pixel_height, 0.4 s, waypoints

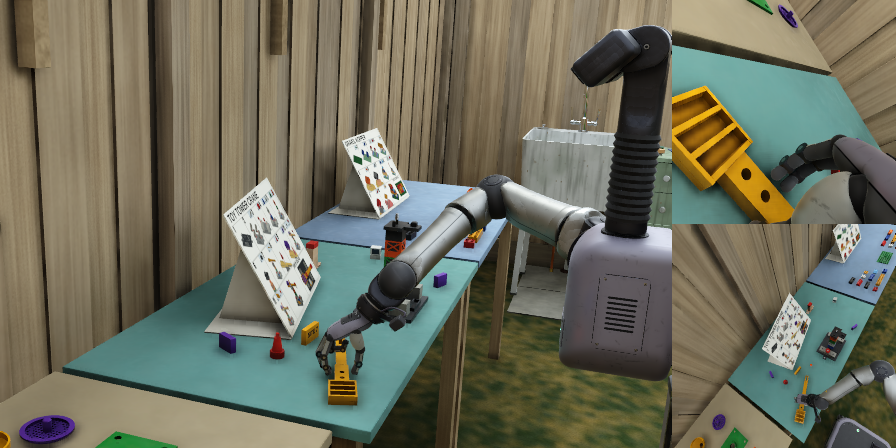R 34 631 1366, 0 100 0, -100 0 -1, 37, tips 13 15 105, 20 64 105, 5 64 105, -9 34 55. Base. Camera 651, 1 25 97, 100 -4 0

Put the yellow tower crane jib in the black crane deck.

R341371014500500500486t500507500i500492500m500492500r500500499 B500500500
